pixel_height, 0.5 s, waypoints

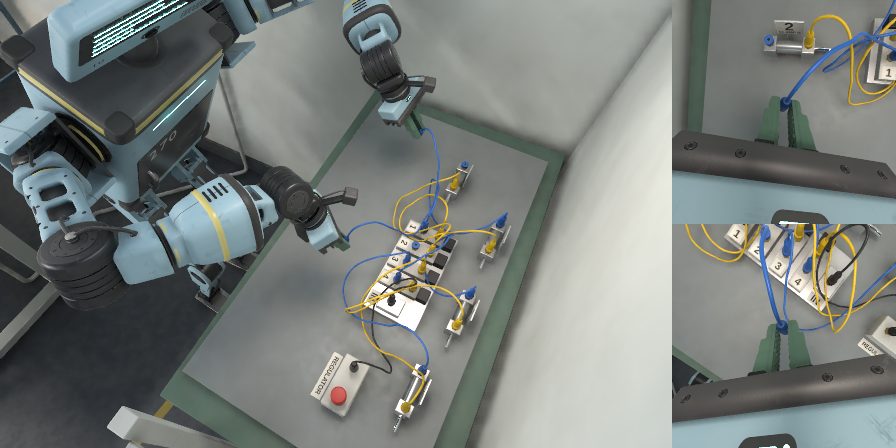R 1 764 420, 44 90 4, 32 -12 -94, 11. L 188 770 730, 49 86 -12, -57 21 -80, 11. Base. Camera 939, -1 86 52, 100 1 0

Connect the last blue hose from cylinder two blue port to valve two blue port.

R393228123521514470489 L447146122465471487489 B500500500
